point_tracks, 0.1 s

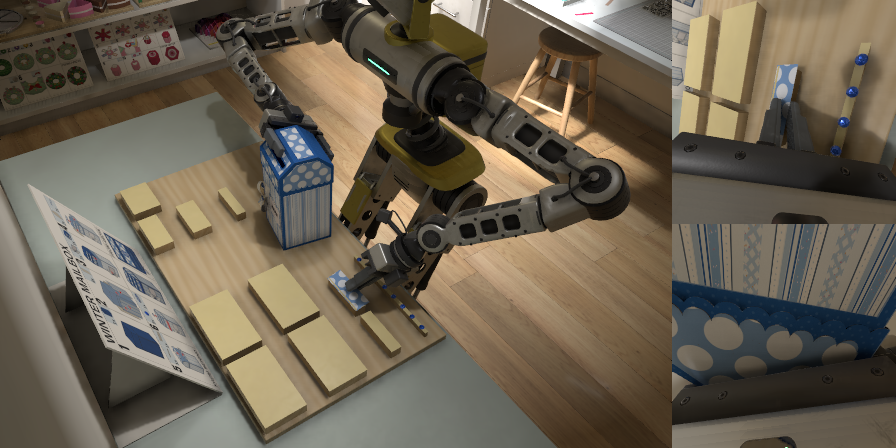R -64 -144 1281, 40 65 -65, 84 4 55, 105. L 37 123 1267, -71 50 50, 64 16 75, 9. Base. Camera 1018, 2 -72 -70
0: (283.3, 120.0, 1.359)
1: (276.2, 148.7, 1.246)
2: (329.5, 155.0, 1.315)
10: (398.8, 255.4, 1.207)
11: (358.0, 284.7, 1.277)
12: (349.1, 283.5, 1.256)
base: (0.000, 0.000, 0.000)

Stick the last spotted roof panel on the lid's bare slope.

0: (283.0, 119.1, 1.356)
1: (283.6, 148.7, 1.253)
2: (322.0, 153.2, 1.302)
10: (398.2, 255.9, 1.206)
11: (356.5, 285.1, 1.274)
12: (350.3, 284.4, 1.259)
